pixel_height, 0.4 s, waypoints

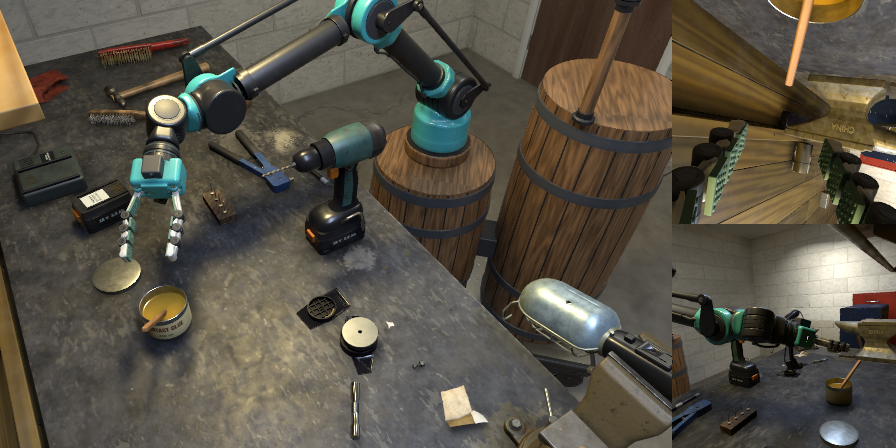R -298 644 614, 3 34 -94, 100 0 3, 60. Camera 829, 0 69 72, 100 -1 0

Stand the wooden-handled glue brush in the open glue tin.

R147239199500501500556
